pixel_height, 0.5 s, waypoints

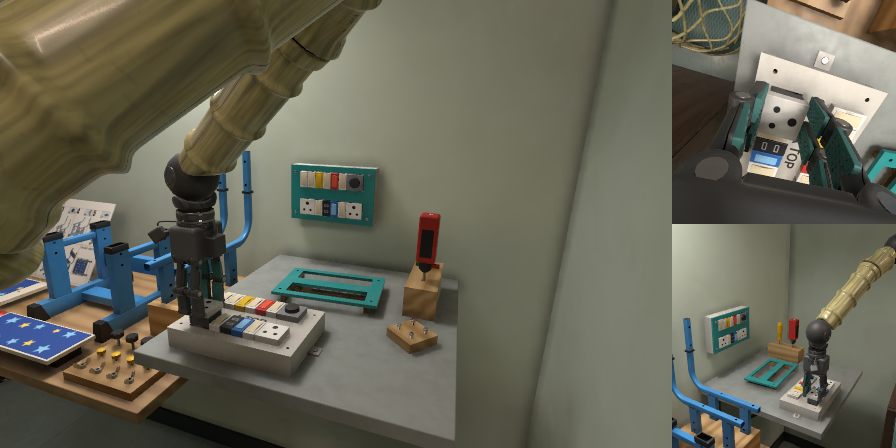R -242 310 609, 0 100 0, 32 0 95, 44. Base. Camera 394, 1 25 97, 100 -3 0

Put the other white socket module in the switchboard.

R202315051501500500492 B500500500
